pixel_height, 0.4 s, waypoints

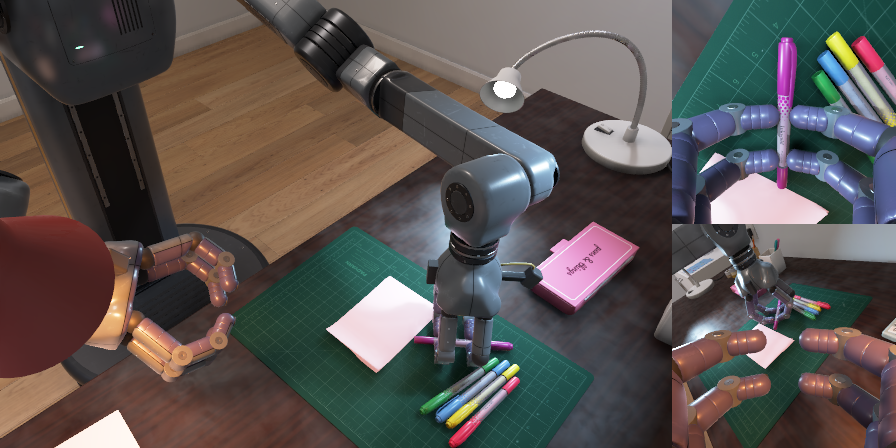R -122 517 419, 91 40 13, 1 29 -96, 26, tips 22 -23 156, 22 22 156, -22 22 156, -22 -22 156. L 166 692 495, -1 99 -10, -10 -11 -99, 8, tips 22 13 156, 22 -13 156, -22 -13 156, -22 12 156. Camera 693, -1 67 74, 100 1 0

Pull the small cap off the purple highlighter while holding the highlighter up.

R235311174501499502501t500500500i500500500m500500500r500500500 L454347000500500500492t500482487i500527480m500527480r500473479
